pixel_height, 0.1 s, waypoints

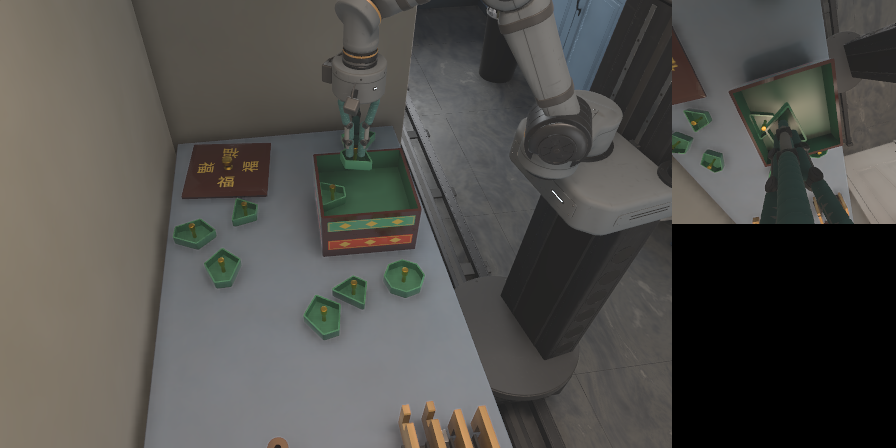R 41 662 844, -1 100 -1, 84 2 54, 12. Base. Camera 856, 0 73 69, 100 0 0

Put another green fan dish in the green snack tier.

R389155181500521499497 B500500500
